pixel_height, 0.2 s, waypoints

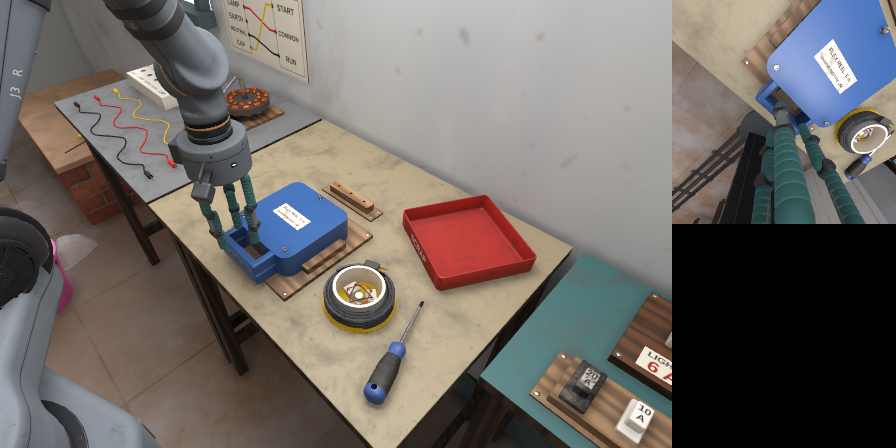R -193 495 514, 0 100 -1, 74 1 68, 47. Base. Camera 594, -3 68 73, 100 4 0

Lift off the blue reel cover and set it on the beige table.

R239241075500500500500 B500500500
